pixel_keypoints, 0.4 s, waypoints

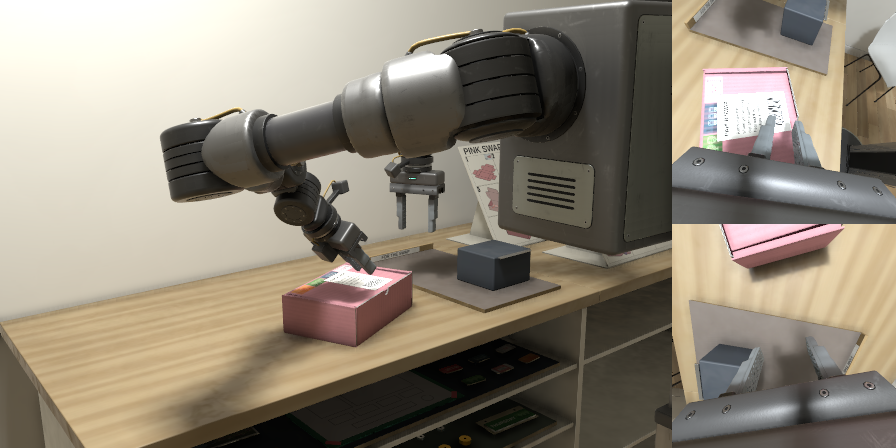R 178 2 1526, 2 97 22, -86 -9 50, 60. L 51 78 1310, 56 59 58, 64 14 -76, 24. Base. Camera 492, -3 -97 -23

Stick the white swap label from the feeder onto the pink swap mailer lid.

R579419499596503499563497499 L469488423512571415477563431 B500500500
